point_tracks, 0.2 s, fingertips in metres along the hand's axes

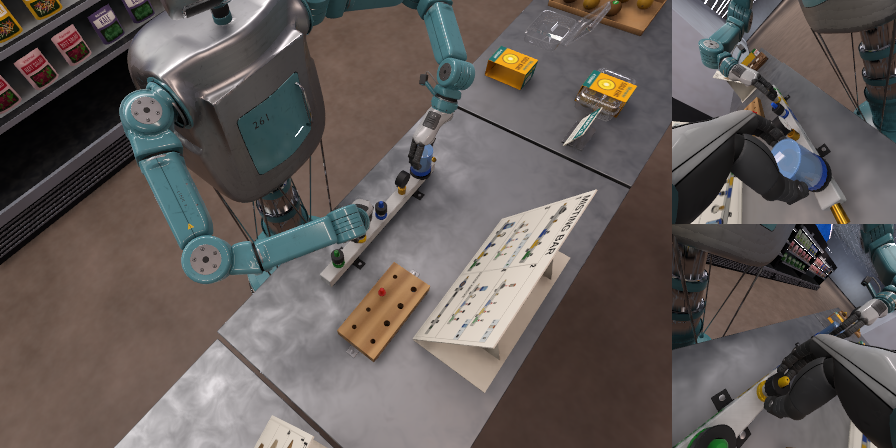R 60 16 1114, 8 53 84, 35 -81 47, 37, tips 15 21 124, 21 73 125, 4 73 125. L 234 -188 1181, 11 51 85, 58 -73 37, 61, tips 15 -9 124, 21 -84 125, 4 -85 125. Base. Camera 1049, -9 -52 -85
0: (356.7, 202.2, 1.013)
1: (355.0, 238.3, 1.101)
2: (362.4, 220.1, 1.128)
3 thumb: (0.015, 0.021, 0.124)
4 index: (0.021, 0.073, 0.125)
5 middle: (0.004, 0.073, 0.125)
10: (425.0, 121.3, 1.078)
11: (429.4, 143.1, 1.195)
12: (414.2, 163.2, 1.166)
13 thumb: (0.015, -0.009, 0.124)
14 index: (0.021, -0.084, 0.125)
15 middle: (0.004, -0.085, 0.125)
base: (0.000, 0.000, 0.000)

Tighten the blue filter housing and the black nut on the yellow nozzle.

0: (356.6, 202.2, 1.013)
1: (359.9, 238.5, 1.100)
2: (357.6, 219.3, 1.130)
3 thumb: (0.015, 0.020, 0.124)
5 middle: (0.004, 0.072, 0.125)
10: (425.3, 121.4, 1.080)
11: (424.0, 142.0, 1.201)
12: (419.6, 165.0, 1.162)
14 index: (0.021, -0.085, 0.126)
15 middle: (0.005, -0.086, 0.125)
